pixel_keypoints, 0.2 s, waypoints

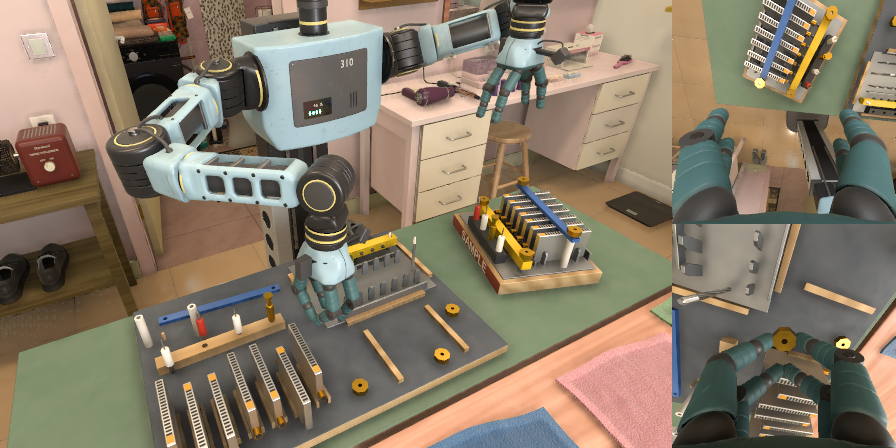R -18 139 706, -3 86 50, 71 37 -60, 18, tips 19 -16 131, 19 18 131, -19 5 127, -19 -7 127. L 351 -235 896, 3 83 56, -85 32 -43, 112, tips 19 66 131, 19 -66 131, -19 -66 131, -19 66 131. Base. Camera 607, -3 -83 -56

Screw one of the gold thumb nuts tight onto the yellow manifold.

R507490546500580534511587551t500512495i500478491m500492495r500509496 L685230500650334500695314500
